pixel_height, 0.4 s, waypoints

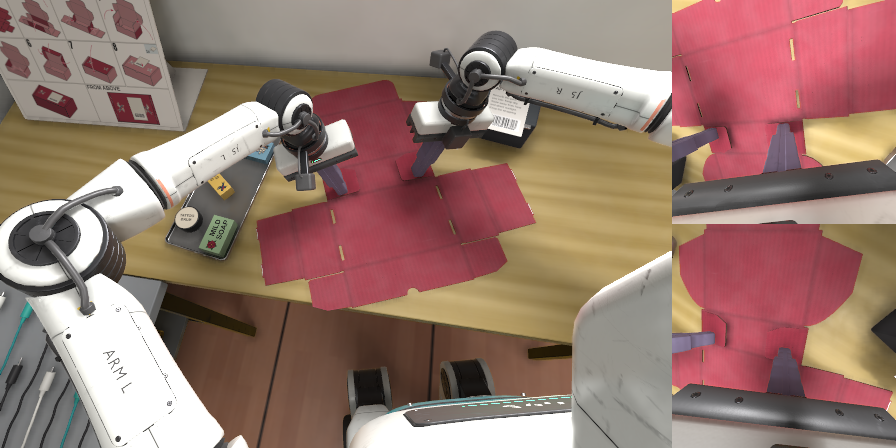R 120 624 378, -23 97 -5, 95 23 21, 0. L -39 624 343, 23 97 5, -95 24 -21, 0. Base. Camera 643, -7 92 39, 100 8 0

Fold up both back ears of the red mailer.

R419149076501500497501 L338167077500501504500 B500500500
